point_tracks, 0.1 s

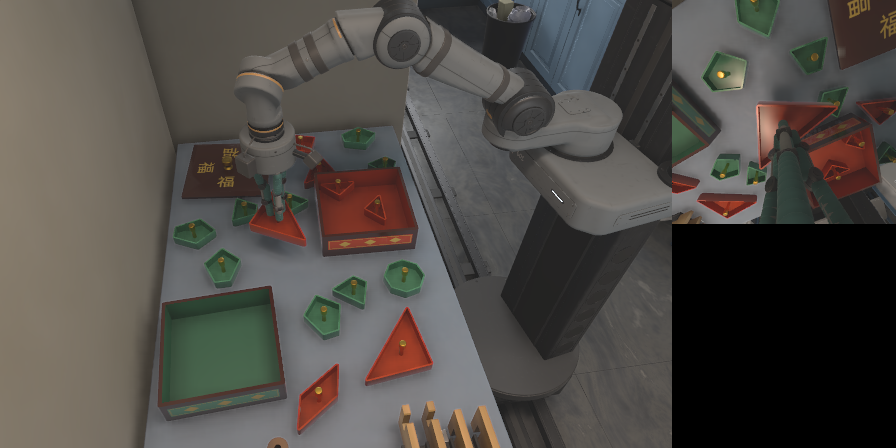R -123 -28 1053, 1 69 72, -40 -66 63, 12. Base. Camera 856, 0 -69 -73
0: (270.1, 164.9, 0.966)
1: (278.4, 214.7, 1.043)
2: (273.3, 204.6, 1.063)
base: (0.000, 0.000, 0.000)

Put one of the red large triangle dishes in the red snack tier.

0: (274.2, 163.6, 0.964)
1: (280.8, 213.1, 1.042)
2: (278.5, 203.4, 1.061)
